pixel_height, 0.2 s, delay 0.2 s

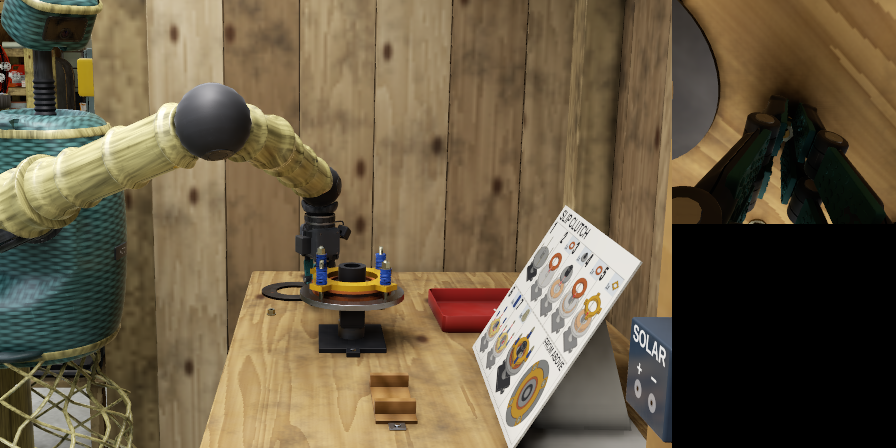R -30 487 1744, 0 100 0, 48 0 -88, 8. Base. Camera 512, 0 19 98, 100 -1 0

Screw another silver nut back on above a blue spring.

R319255114500473500492 B500500500
